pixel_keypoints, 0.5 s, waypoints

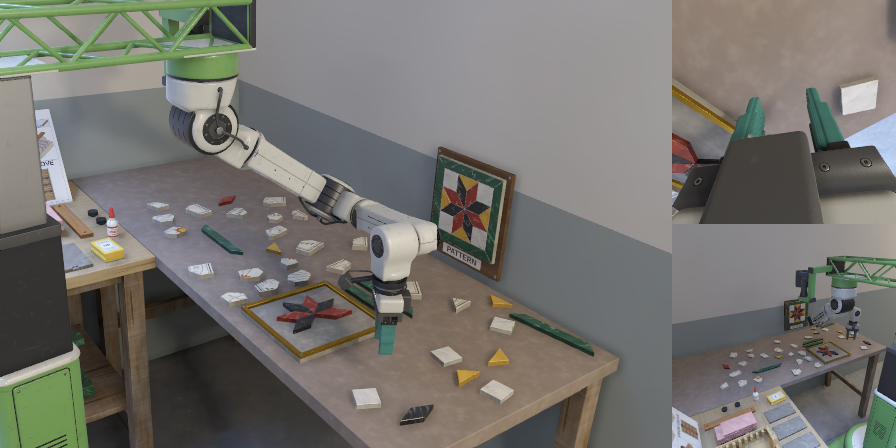R 99 242 1531, -5 92 40, 9 40 -91, 47. Base. Camera 897, 5 -92 -40

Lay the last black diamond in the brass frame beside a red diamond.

R591669414579734418592765416 B500500500
